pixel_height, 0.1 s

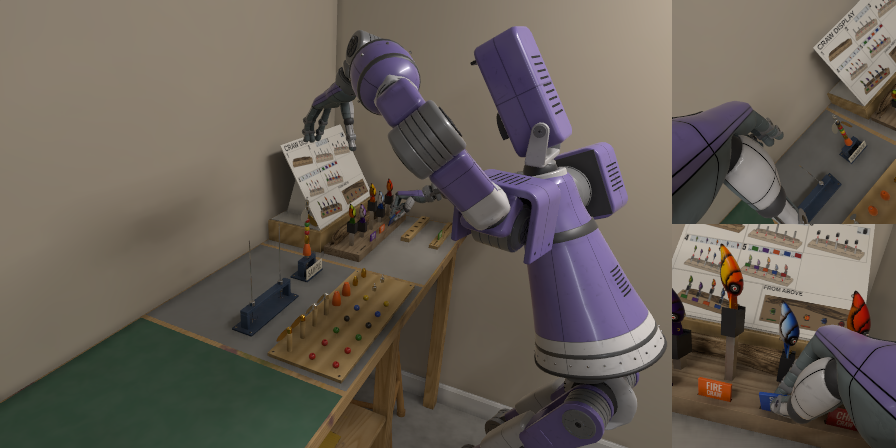R 227 654 1667, -51 83 -22, -78 -33 53, 0, tips 15 39 125, 16 53 126, 7 44 64, -10 42 58. L 1 248 1089, 0 100 0, 70 0 -71, 96, tips 15 12 123, 21 -106 124, 4 -106 125, -13 -107 122. Base. Camera 711, 1 38 92, 100 -3 0

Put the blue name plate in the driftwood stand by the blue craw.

R393216055500500500501t502509497i501492498m500500500r500499500 B500500500
